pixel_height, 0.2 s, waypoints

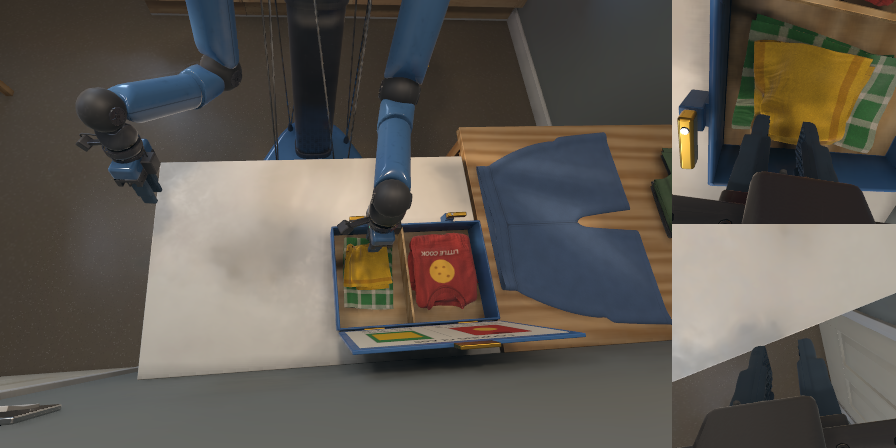R -371 750 314, 2 95 -30, -2 -30 -96, 24. L 155 827 228, 1 99 -13, 7 -13 -99, 24. Base. Camera 947, 7 95 31, 100 -7 0

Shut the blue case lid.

L373243136496500499500 B500500500
